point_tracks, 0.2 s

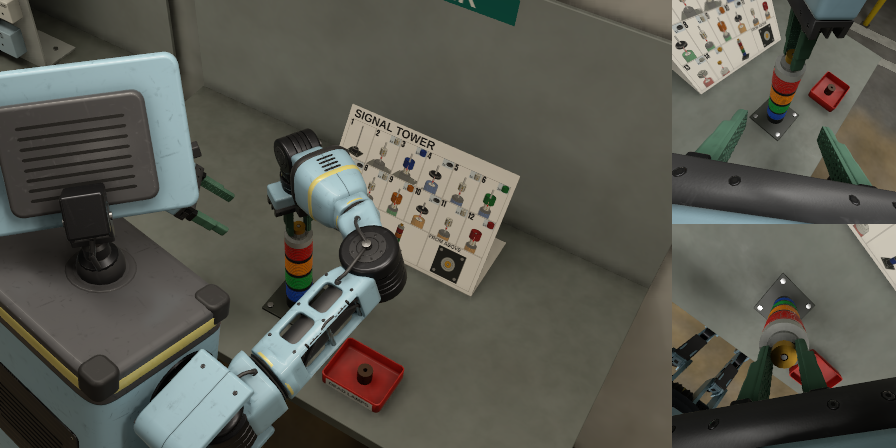R -75 5 1676, -3 66 75, 92 -28 29, 27. L -222 -24 1656, 75 47 47, -5 74 -67, 80. Base. Camera 1521, 3 -66 -75
0: (297.3, 184.0, 1.586)
1: (286.7, 228.8, 1.670)
2: (308.3, 222.3, 1.683)
10: (172.3, 181.4, 1.600)
11: (219.5, 230.0, 1.623)
12: (226.5, 193.0, 1.689)
base: (0.000, 0.000, 0.000)

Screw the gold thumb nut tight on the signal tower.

0: (297.5, 184.1, 1.586)
1: (288.3, 225.1, 1.676)
2: (307.5, 226.8, 1.675)
10: (172.4, 181.4, 1.600)
11: (219.6, 230.1, 1.622)
12: (226.6, 193.1, 1.689)
